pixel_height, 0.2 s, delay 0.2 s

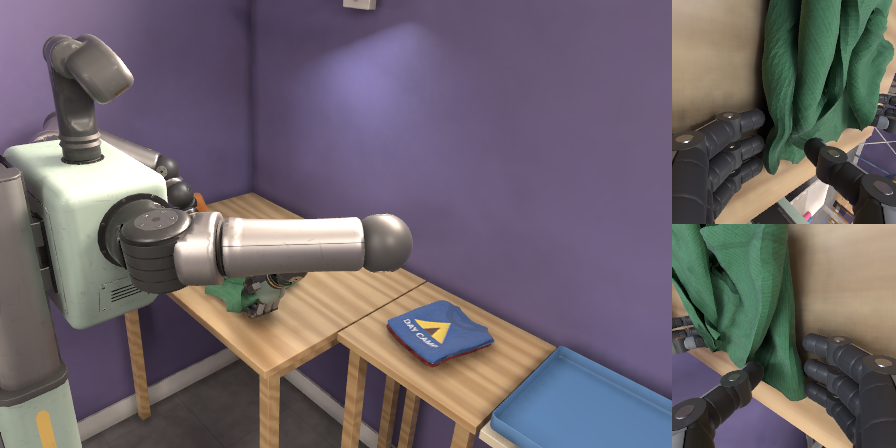R -171 752 1112, -47 73 49, 47 68 -56, 33, tips 0 -26 145, 23 24 147, 0 25 146, -23 24 147. L -304 754 1249, 47 74 -48, 56 -67 -49, 33, tips 0 26 145, 23 -25 147, 0 -24 147, -23 -25 147. Base. Camera 788, 3 43 90, 100 -6 0

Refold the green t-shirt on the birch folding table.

R256298043498500498505t500498500i500503500m500502500r500502500 L207262041505500505506t500502500i500498500m500497500r500498500 B500500500
